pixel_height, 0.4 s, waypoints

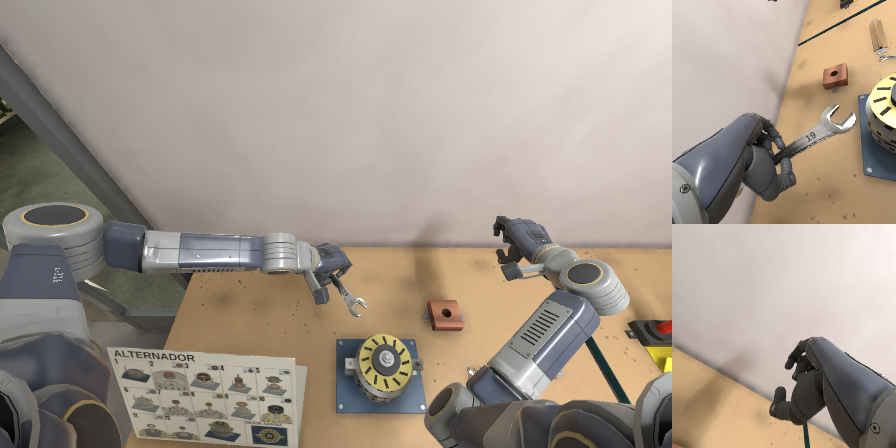R 391 532 383, 0 91 40, 1 -40 91, 17, tips 17 24 107, 17 69 108, 6 43 74, -10 40 66, -21 39 60. L -7 622 335, 0 100 2, -81 1 -59, 6, tips 18 -31 107, 18 -61 109, 6 -44 66, -10 -42 59, -21 -41 53. Base. Head 0 50. Camera 838, 0 77 64, 100 0 0

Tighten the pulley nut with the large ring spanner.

R496243306500500500501t500500500i500500500m500500500r500500499l500500500 L353288202500541500494t500497498i501505498m500500500r500500500l501500500 B500500500
